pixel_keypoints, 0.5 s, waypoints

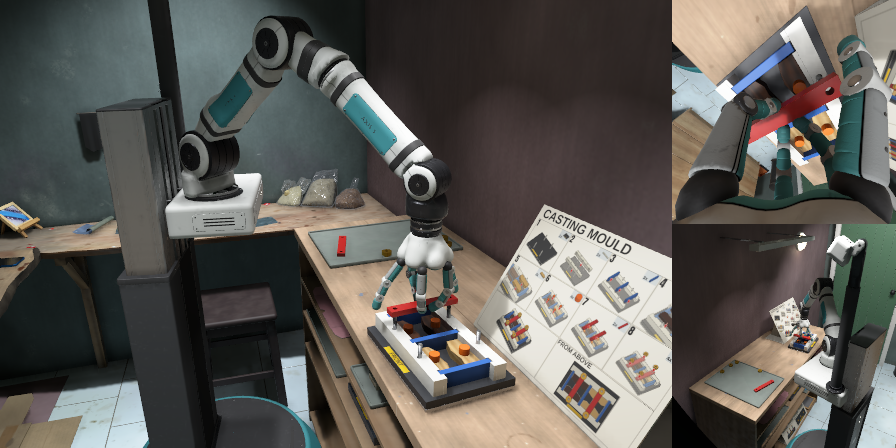R 175 156 994, 3 94 34, 34 31 -89, 23, tips 0 -20 147, 89 -29 145, 11 15 146, -11 15 146, -89 -29 145. Base. Camera 584, -3 -94 -33

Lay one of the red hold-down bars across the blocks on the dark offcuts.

R588540504583617497589627510t500511494i500500500m500492497r500492497l500500500 B500500500
